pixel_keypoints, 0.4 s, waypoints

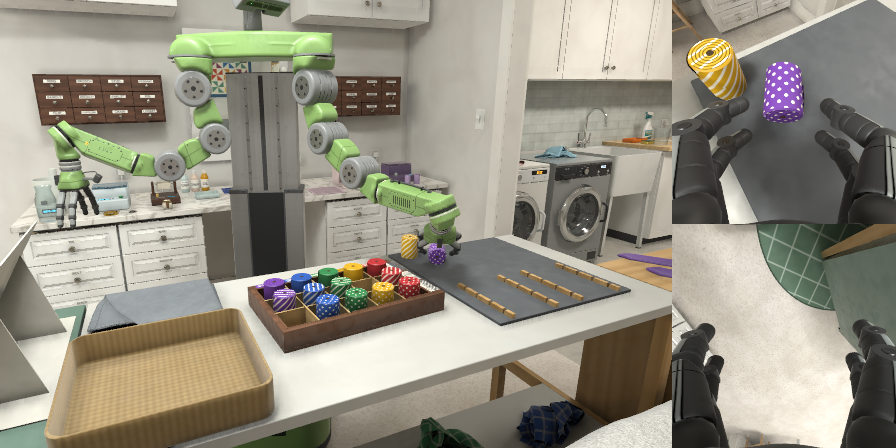R -816 -23 1426, 2 96 27, 3 27 -96, 126, tips 18 -74 147, 18 74 147, -18 74 147, -18 -74 147. L 321 71 1408, 16 43 89, 98 4 -19, 67, tips 19 42 147, 18 -41 147, -18 -41 147, -18 42 147. Base. Camera 535, -1 -96 -27

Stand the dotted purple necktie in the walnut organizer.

R238432500t500500500i500500500m500500500r500500500 L601520540615543537584541537t500500500i500500500m500500500r500500500 B500500500
